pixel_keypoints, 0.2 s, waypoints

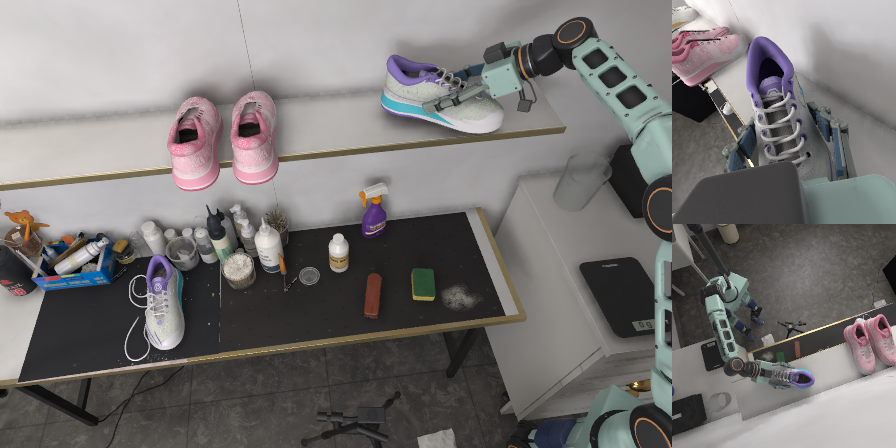R 224 -286 967, -73 12 68, 41 -72 56, 83. Camera 1205, -2 -60 -80

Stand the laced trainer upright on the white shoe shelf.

R646272529589316530601282523
